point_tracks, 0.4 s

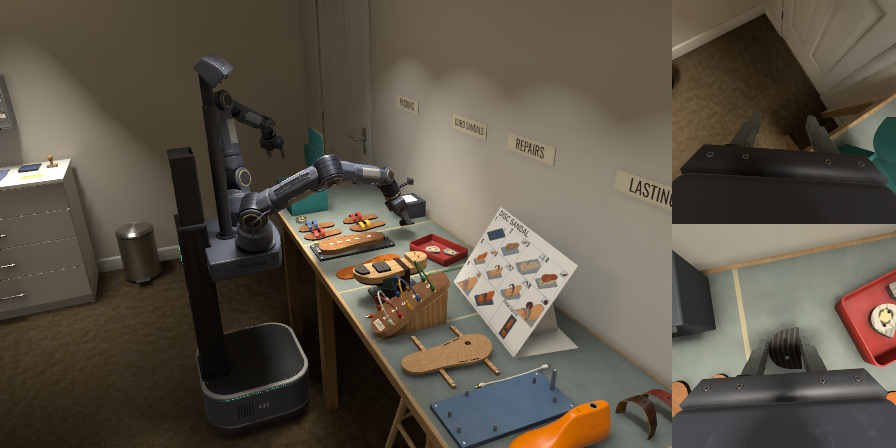R 289 -19 2136, 47 76 45, 25 38 -89, 45. L -307 -355 2685, 18 59 78, 96 7 -27, 65. Base. Camera 1759, -4 -91 -40
0: (393.0, 195.7, 2.082)
1: (402.4, 215.6, 2.165)
2: (408.2, 221.4, 2.107)
10: (269.3, 137.7, 2.591)
11: (283.4, 154.8, 2.674)
12: (268.2, 154.2, 2.697)
base: (0.000, 0.000, 0.000)

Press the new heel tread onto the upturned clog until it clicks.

0: (392.7, 190.0, 2.008)
1: (405.8, 212.6, 2.073)
2: (406.9, 218.0, 2.023)
10: (269.3, 137.7, 2.591)
11: (283.4, 154.8, 2.673)
12: (268.1, 154.2, 2.697)
